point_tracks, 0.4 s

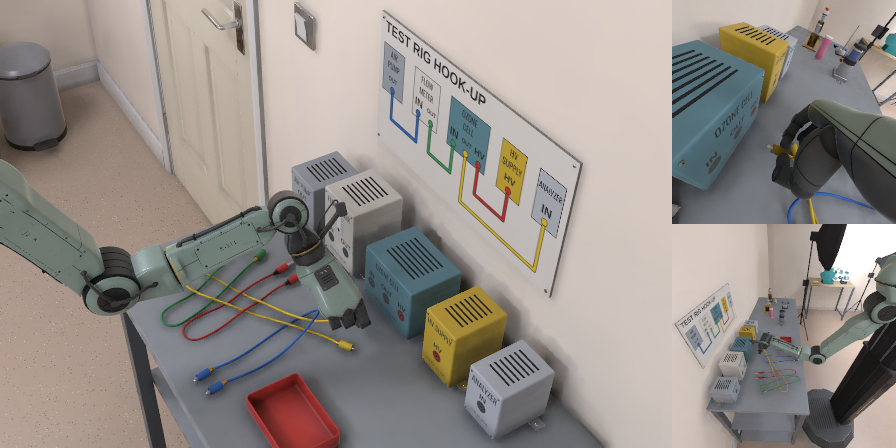R 28 182 1779, 17 58 80, 49 66 -58, 0, tips 23 41 129, 27 68 132, 8 54 75, -14 53 67. Base. Camera 1366, 1 -74 -67
0: (338.9, 283.7, 1.683)
1: (346.6, 312.1, 1.785)
2: (351.7, 319.5, 1.773)
3: (0.023, 0.041, 0.129)
4: (0.027, 0.068, 0.132)
5: (0.008, 0.054, 0.075)
6: (-0.014, 0.053, 0.067)
base: (0.000, 0.000, 0.000)

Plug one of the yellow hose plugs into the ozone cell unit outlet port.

0: (357.4, 275.3, 1.700)
1: (361.9, 305.6, 1.800)
2: (366.7, 313.1, 1.788)
3: (0.025, 0.055, 0.122)
4: (0.027, 0.053, 0.123)
5: (0.008, 0.054, 0.076)
6: (-0.014, 0.052, 0.067)
